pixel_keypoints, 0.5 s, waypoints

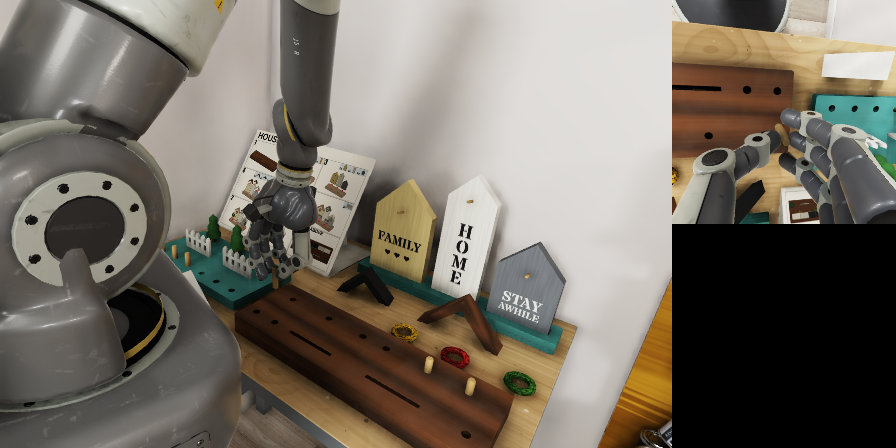R -111 79 787, -22 87 44, -77 -43 47, 7, tips 0 -16 175, 30 5 176, 0 15 179, -30 5 176. Base. Camera 492, 8 -92 -38

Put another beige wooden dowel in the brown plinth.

R555532373538625388529615385t500507498i500500500m500489496r500500500 B500500500
